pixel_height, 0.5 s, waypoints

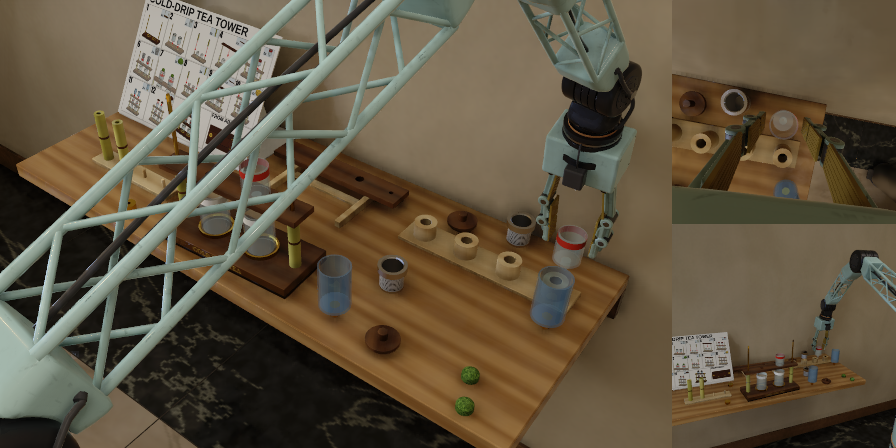R 421 871 1048, 10 98 14, 82 0 -57, 73. Base. Camera 957, 0 63 78, 100 0 0

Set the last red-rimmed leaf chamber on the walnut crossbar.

R572234086500500500468 B500500500
